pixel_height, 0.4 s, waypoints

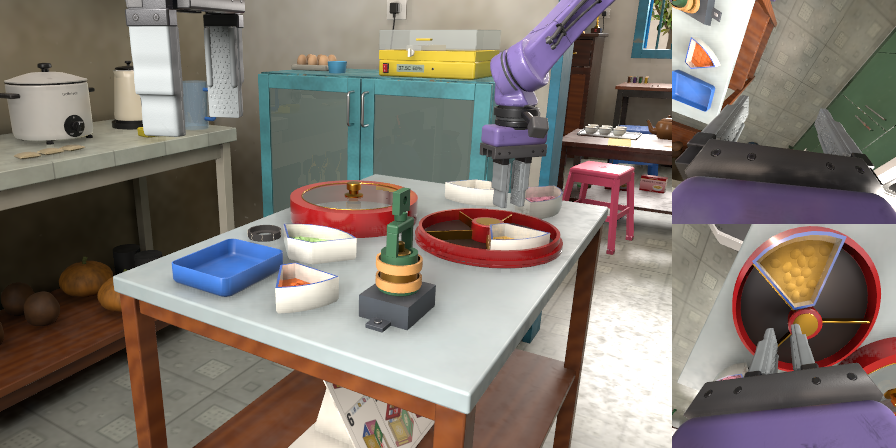R 290 264 955, 0 100 -1, -96 0 -28, 22. L -108 57 468, 0 100 0, -24 0 -97, 94. Base. Camera 339, 0 31 95, 100 0 0

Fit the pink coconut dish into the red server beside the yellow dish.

R520188071500445501500 L196110281500500500500 B500500500
